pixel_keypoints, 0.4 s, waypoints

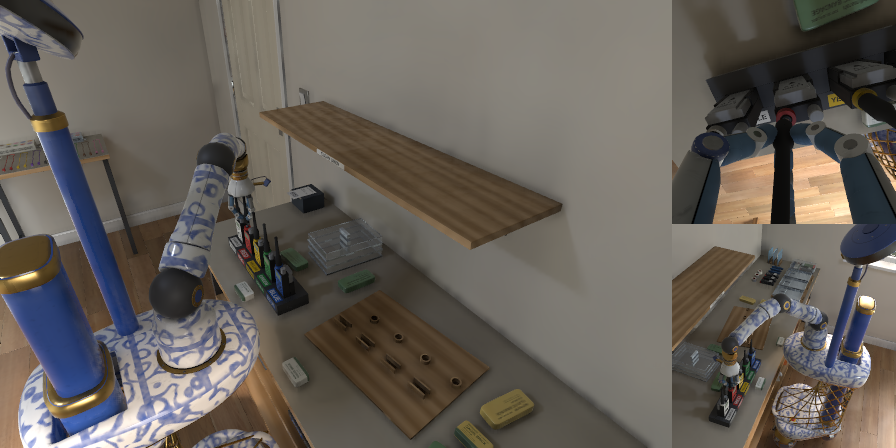R -323 -32 1486, 2 86 52, -24 51 -83, 13, tips 0 -16 146, 13 7 146, -11 6 146. Base. Camera 915, -2 -86 -51

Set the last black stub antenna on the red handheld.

R405444500411487497408491505t501514493i485488490m513491492 B500500500
